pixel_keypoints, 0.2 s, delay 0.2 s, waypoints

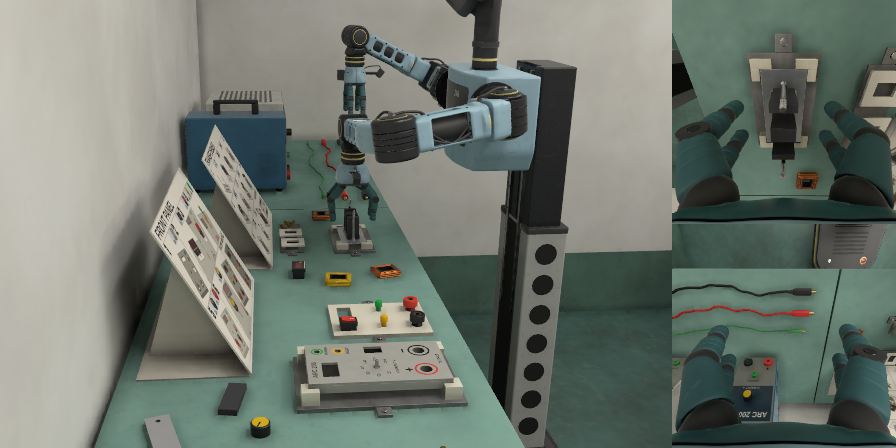R 56 -351 2255, -1 95 31, 11 31 -95, 112, tips 19 -66 131, 19 66 131, -19 66 131, -19 -66 131. L 41 -26 1854, -1 95 32, -100 2 -9, 83, tips 19 50 131, 19 -50 131, -19 -50 131, -19 50 131. Base. Camera 635, 1 -95 -31

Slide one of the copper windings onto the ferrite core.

R518270500514324500520334500 L519389480499460480537459480t500500500i500500500m500500500r500500500 B500499500
